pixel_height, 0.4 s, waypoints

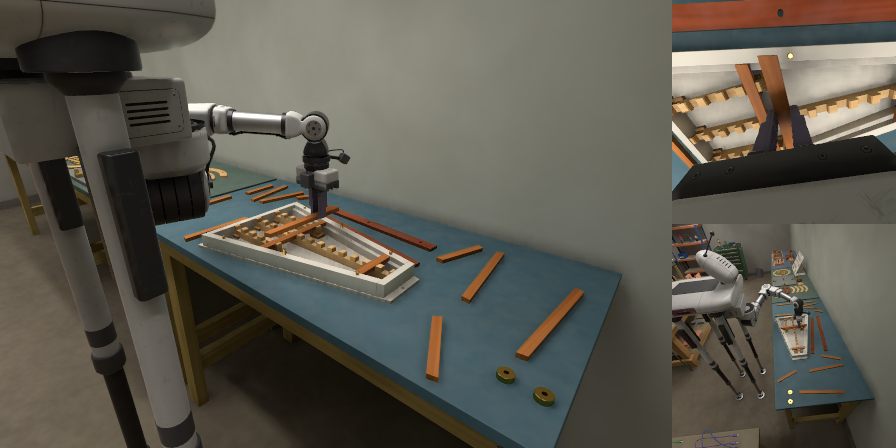R -49 365 948, 1 100 0, 73 -1 -69, 18. Base. Camera 468, 0 39 92, 100 1 0

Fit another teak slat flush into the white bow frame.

R299211081500498501482 B500500500
